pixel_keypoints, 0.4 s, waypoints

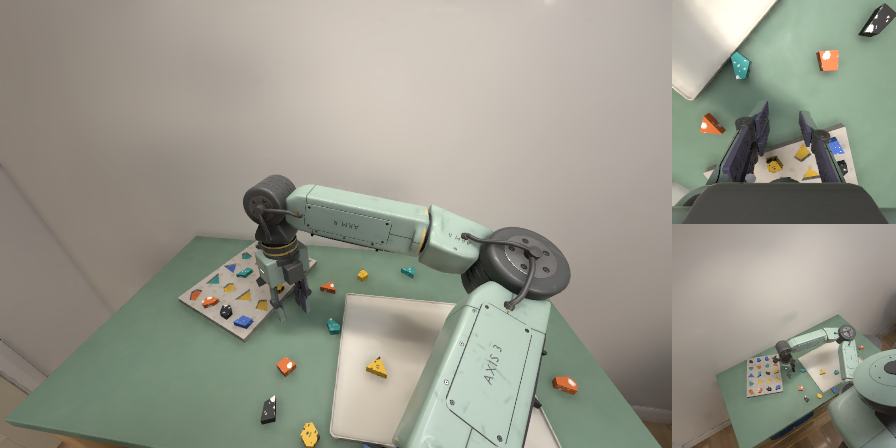R -94 175 520, 5 88 48, -77 34 -54, 39. Base. Camera 492, 0 -84 -54

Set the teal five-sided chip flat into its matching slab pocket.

R490571480501621498481647491 B500500500
